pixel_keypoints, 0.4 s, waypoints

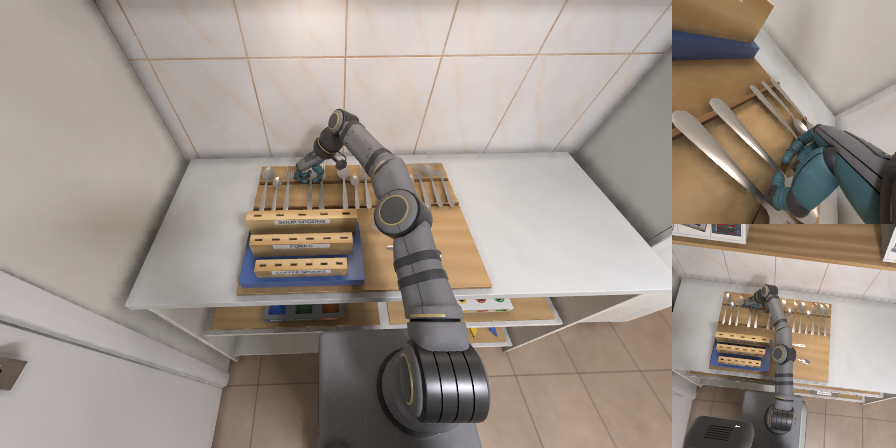R -81 -128 814, 3 57 82, -100 4 1, 7, tips 15 25 90, 15 53 92, 5 37 62. Base. Head -2 53. Camera 595, 0 -60 -80

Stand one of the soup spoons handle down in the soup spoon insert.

R468394508476439507471439507t500502500i501491500m500500500 B500500500
